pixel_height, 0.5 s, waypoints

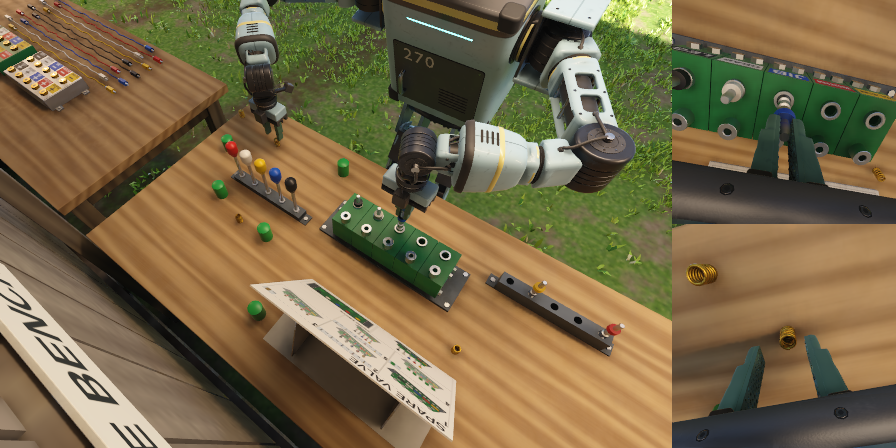R -228 851 871, 1 100 0, 80 0 -60, 40. L 138 730 477, 0 100 0, 80 0 -60, 10. Base. Camera 904, -3 85 52, 100 3 0

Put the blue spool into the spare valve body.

R273132053500500500500 L400222126500500500490 B500500500
